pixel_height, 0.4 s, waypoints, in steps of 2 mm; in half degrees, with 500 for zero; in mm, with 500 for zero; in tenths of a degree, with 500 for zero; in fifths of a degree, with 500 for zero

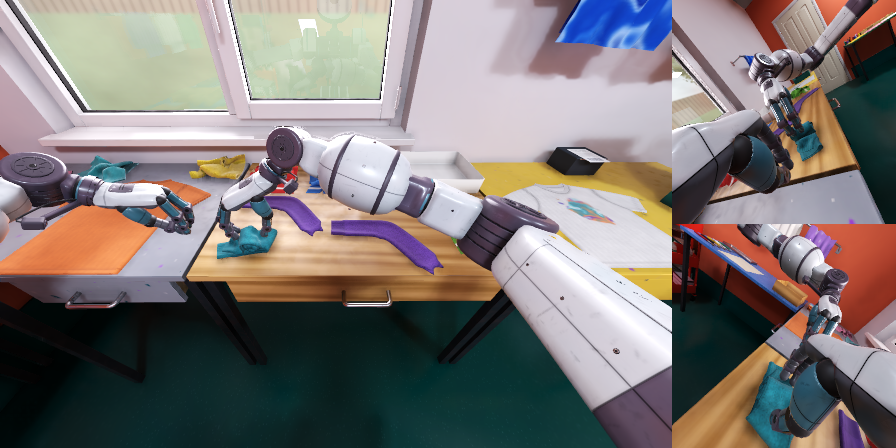R -228 410 426, -9 100 -3, -99 -10 -14, 51, tips 21 22 153, 30 94 154, 6 94 154. L -400 397 426, 34 93 12, -89 36 -29, 0, tips 19 -52 152, 31 -65 155, 6 -65 154. Base. Head 0 42. Camera 1223, 0 67 74, 100 0 0

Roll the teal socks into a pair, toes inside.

R249237396502498493501t500500500i500500500m500500500 L181227413t501499500i500502500m500500501 B500500500
